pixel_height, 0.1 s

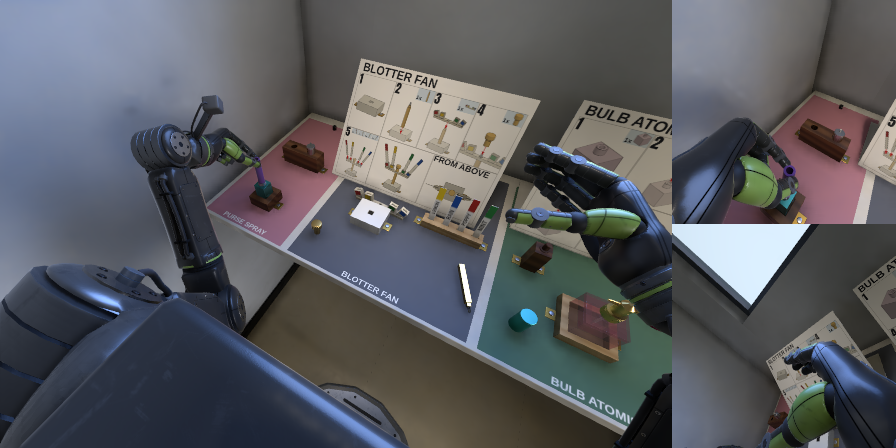R 231 230 241, -83 4 56, 56 -8 82, 96, tips 15 -12 123, 21 106 124, 4 106 125, -13 107 122, -28 104 102. L -189 415 513, 59 77 24, 38 0 -92, 2, tips 15 -35 125, 15 -61 125, 6 -44 65, -10 -42 57, -22 -41 52. Base. Camera 557, 0 79 62, 100 0 0

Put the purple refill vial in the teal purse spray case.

R530182328500500500500 L253159141500500500498t501492498i501508498m500500500r500501501l501501500 B500500500
